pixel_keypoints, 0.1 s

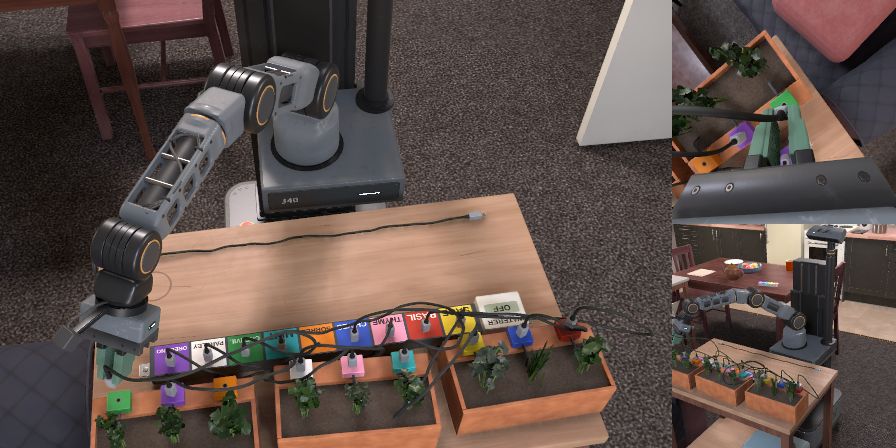R -313 206 1064, -19 91 36, -95 -27 18, 12. Base. Camera 1886, 0 -61 -79

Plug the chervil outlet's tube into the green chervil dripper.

R289608504288722504274714502 B500500500
